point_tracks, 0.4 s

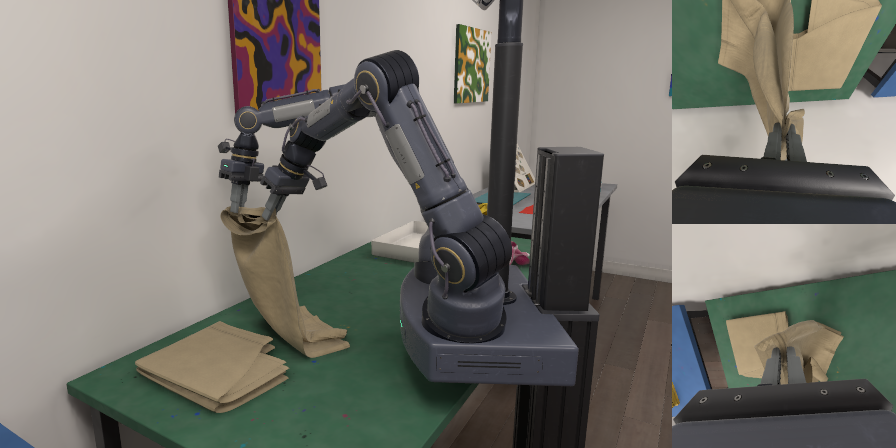R -253 -41 1339, -16 97 17, 59 -4 81, 8. L -163 -24 1276, -45 82 36, -59 3 -81, 7. Base. Camera 1416, -2 -97 -24
0: (242.5, 160.4, 1.319)
1: (232.3, 207.0, 1.328)
2: (240.5, 206.7, 1.351)
10: (288.9, 171.5, 1.232)
11: (264.7, 213.4, 1.265)
12: (272.2, 213.2, 1.286)
base: (0.000, 0.000, 0.000)

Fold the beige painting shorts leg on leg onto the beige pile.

0: (233.0, 173.9, 1.311)
1: (221.7, 220.5, 1.315)
2: (229.1, 220.5, 1.337)
10: (280.1, 185.7, 1.227)
11: (254.4, 227.4, 1.254)
12: (261.7, 227.4, 1.276)
